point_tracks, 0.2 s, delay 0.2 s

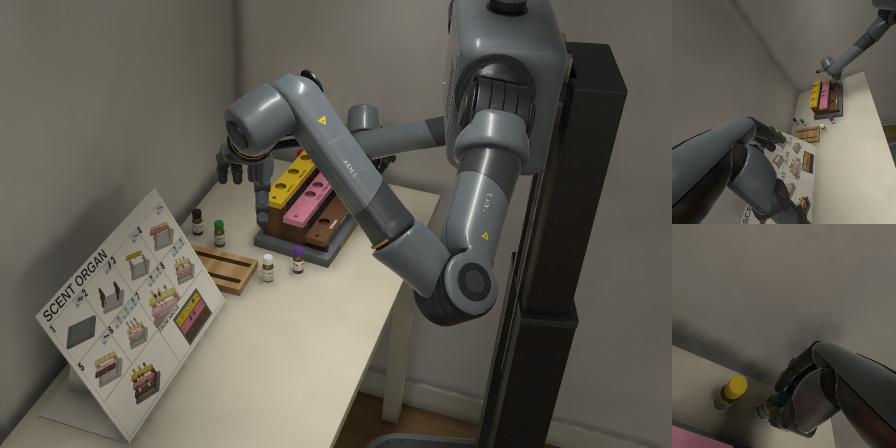R 99 -140 2295, -3 80 60, 54 -49 68, 19, tips 17 26 124, 25 61 125, 6 62 125, -13 40 67. L -127 -43 1377, -5 80 60, 29 58 -76, 96, tips 17 13 122, 29 -106 123, 6 -107 125, -18 -107 121. Base. Camera 1308, 4 -80 -59
0: (376.9, 127.4, 2.223)
1: (370.0, 171.5, 2.281)
2: (377.9, 164.7, 2.308)
3: (0.017, 0.026, 0.124)
4: (0.025, 0.061, 0.125)
5: (0.006, 0.062, 0.125)
6: (-0.013, 0.040, 0.067)
10: (251.4, 127.5, 1.305)
11: (260.8, 217.0, 1.333)
12: (243.8, 174.7, 1.421)
13: (0.017, 0.013, 0.122)
14: (0.029, -0.106, 0.123)
15: (0.006, -0.107, 0.125)
16: (-0.018, -0.107, 0.121)
base: (0.000, 0.000, 0.000)

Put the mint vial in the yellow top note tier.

0: (376.9, 127.4, 2.223)
1: (371.9, 169.8, 2.288)
2: (376.0, 166.3, 2.302)
3: (0.018, 0.034, 0.123)
4: (0.025, 0.055, 0.125)
5: (0.006, 0.058, 0.124)
6: (-0.013, 0.040, 0.066)
10: (251.4, 127.5, 1.305)
11: (260.8, 217.1, 1.333)
12: (243.8, 174.8, 1.421)
